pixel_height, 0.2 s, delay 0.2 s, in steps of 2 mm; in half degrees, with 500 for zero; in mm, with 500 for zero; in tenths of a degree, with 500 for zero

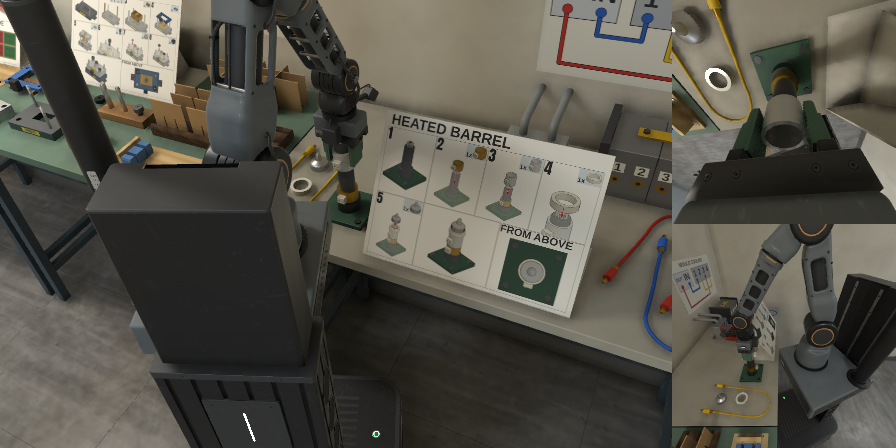R -59 794 1048, 0 100 0, 87 0 -49, 46. Base. Camera 1769, -7 69 72, 100 10 0

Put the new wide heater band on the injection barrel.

R343157483500500500486 B500500500
